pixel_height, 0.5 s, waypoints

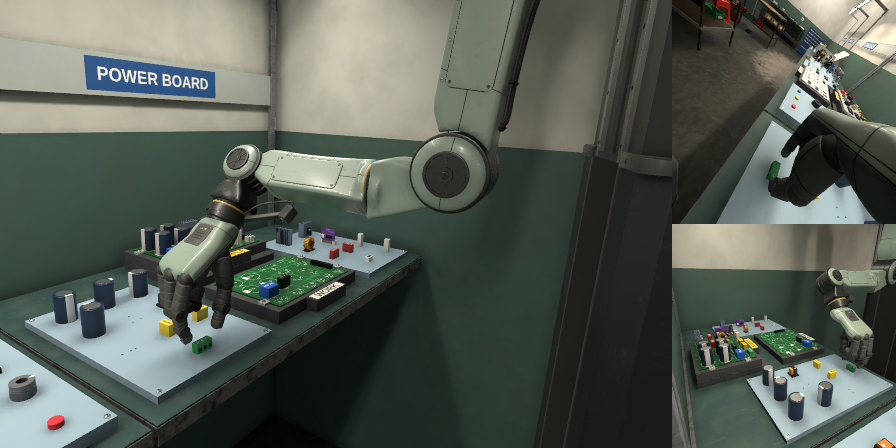R -195 328 629, 0 100 0, -57 0 -82, 23, tips 19 27 149, 20 85 150, 8 53 89, -13 48 80. Camera 370, 1 24 97, 100 -4 0

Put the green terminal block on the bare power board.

R202337021500501500486t500509500i501488500m500500500r500500500
